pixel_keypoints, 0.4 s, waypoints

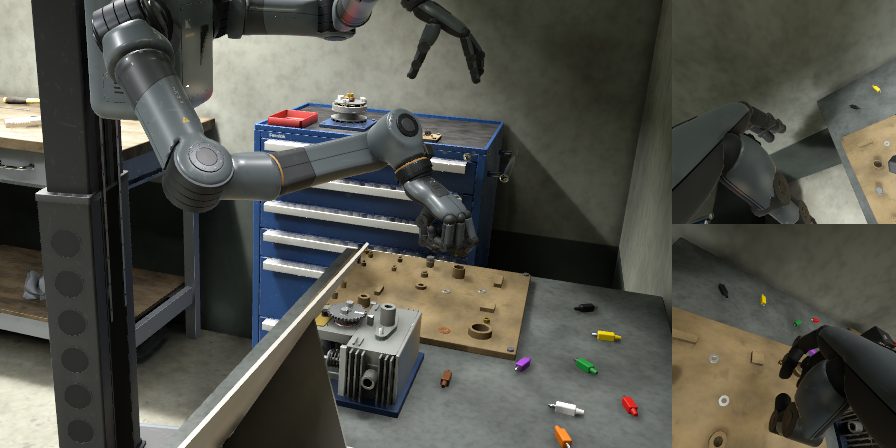R 183 53 1243, -3 95 31, 73 24 -64, 8, tips 18 29 107, 25 63 109, 6 44 75, -13 40 67. L 204 -282 1373, -4 95 32, -99 -7 7, 96, tips 17 13 122, 29 -106 123, 6 -107 125, -18 -107 121. Base. Camera 522, 4 -95 -32

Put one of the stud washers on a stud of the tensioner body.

R614485542603576544615585539t500501500i500500500m500500499r500500500 L612176500 B500500499
